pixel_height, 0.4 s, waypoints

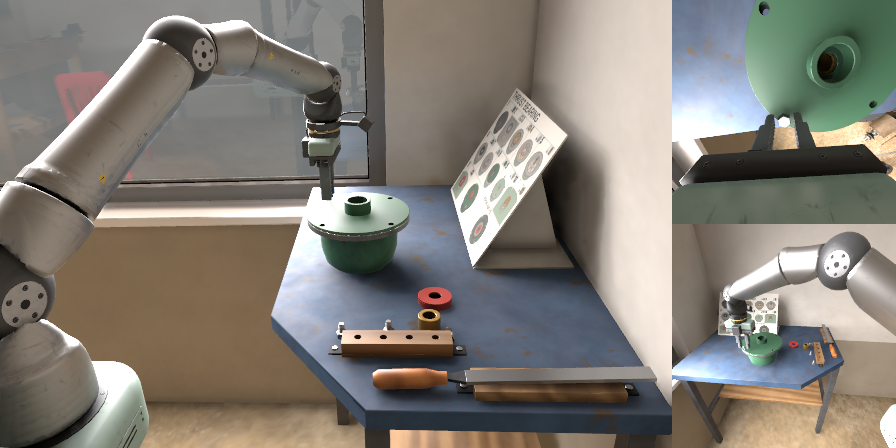R -39 424 1104, 0 100 0, -15 0 -99, 26. Camera 553, -2 41 91, 100 5 0

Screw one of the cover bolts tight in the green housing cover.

R327191129500587500474
